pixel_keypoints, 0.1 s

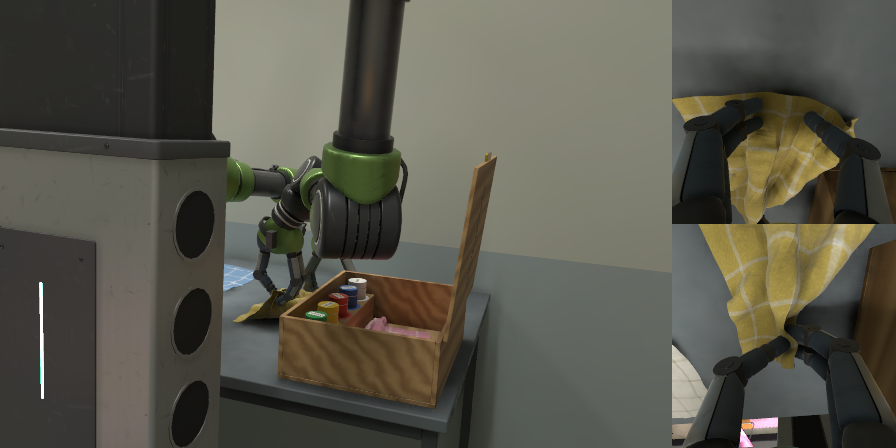R -110 137 1158, -5 98 18, 93 11 -35, 0, tips 0 -2 140, 12 9 145, -12 10 145. L -15 151 1311, -6 98 18, 91 12 -39, 45, tips 0 31 145, 12 -31 146, -12 -31 147. Base. Camera 1200, 5 -98 -18

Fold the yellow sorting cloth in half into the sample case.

R444514501t500513493i500486494m500487494 L495524501508609501478600503t500501500i500500500m500500500 B500500500
